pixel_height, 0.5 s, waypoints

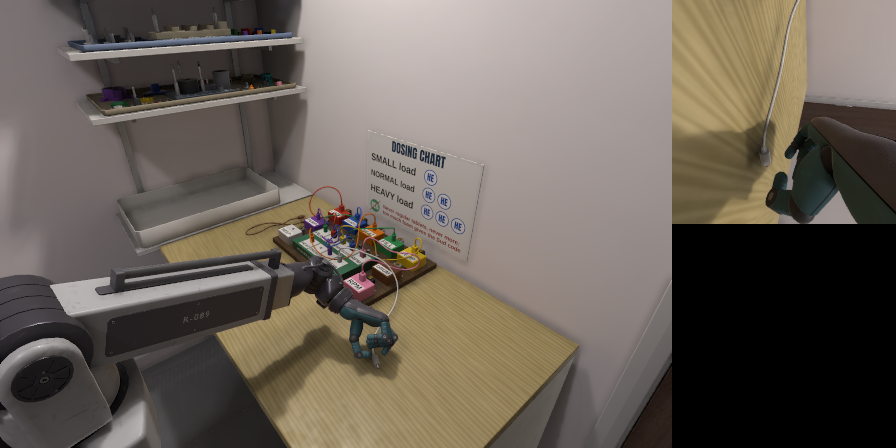R 73 662 566, 14 65 -75, 98 1 19, 7, tips 18 29 104, 18 67 105, 6 36 87, -9 31 79, -18 32 70. Base. Camera 693, -1 49 87, 100 3 0

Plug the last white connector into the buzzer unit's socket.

R376363002502501499501t500500500i500500500m500500499r500500500l500500500 B500500500
